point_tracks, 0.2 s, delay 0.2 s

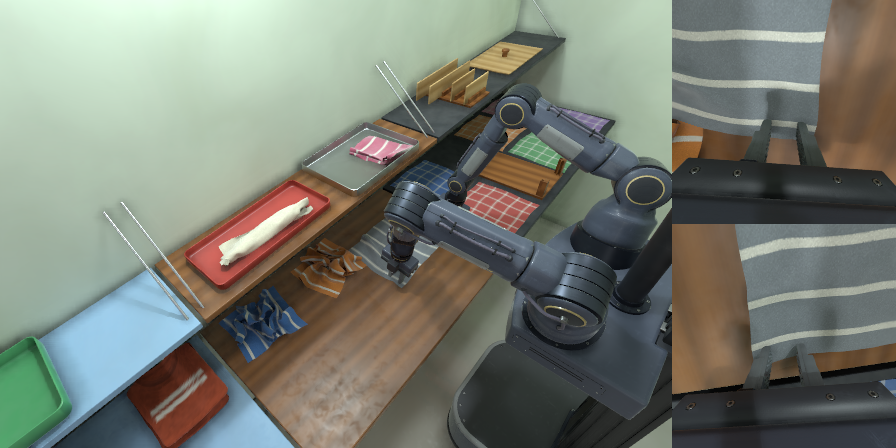R 410 5 1391, 0 66 75, -73 -51 45, 29. L 200 174 1243, 1 66 75, 73 51 -46, 30. Base. Camera 1013, -10 -72 -69
0: (452.6, 201.7, 1.301)
1: (450.9, 227.8, 1.379)
2: (439.5, 221.0, 1.402)
10: (399.7, 253.7, 1.153)
11: (401.2, 279.7, 1.231)
12: (389.2, 271.0, 1.254)
base: (0.000, 0.000, 0.000)

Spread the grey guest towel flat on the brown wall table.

0: (452.7, 201.2, 1.300)
1: (451.7, 227.7, 1.377)
2: (440.1, 221.1, 1.401)
10: (399.1, 253.3, 1.152)
11: (401.4, 279.8, 1.229)
12: (389.3, 271.3, 1.252)
